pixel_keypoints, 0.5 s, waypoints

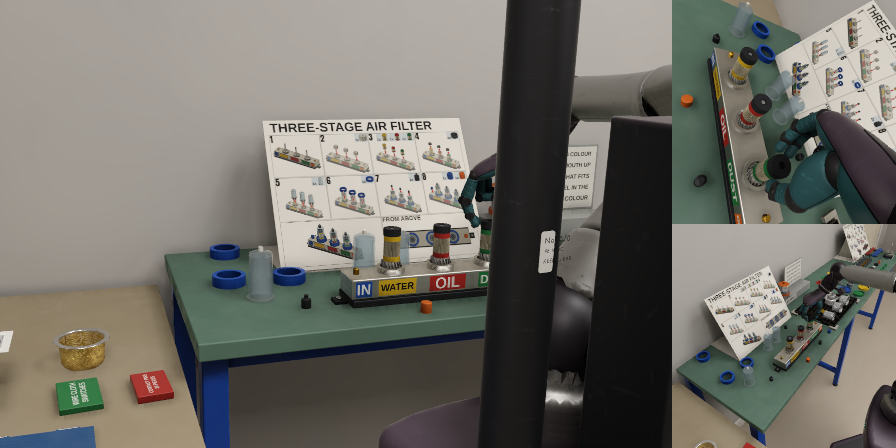R 263 -6 1276, 0 97 24, -92 -9 39, 33, tips 15 23 124, 23 70 125, 7 71 125, -10 40 66, -21 39 60. Base. Camera 409, 2 -97 -23

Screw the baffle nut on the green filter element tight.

R657390501662492517643495485t500506500i500494500m500494500r500500499l500500500 B500500500
